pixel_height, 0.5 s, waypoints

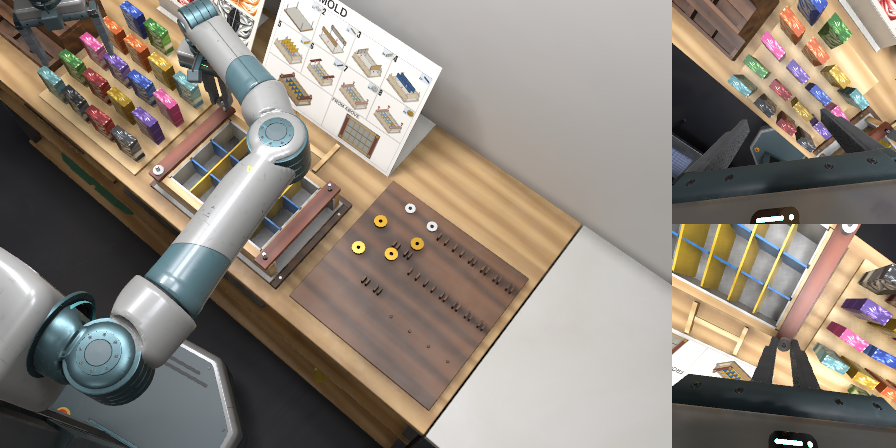R -253 1242 864, 0 100 0, -94 0 34, 23. L -558 1156 924, 0 100 -1, 98 0 21, 128. Camera 1379, 0 91 41, 100 0 0

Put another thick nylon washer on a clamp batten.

R222101128500500500477 L076052222500500500500
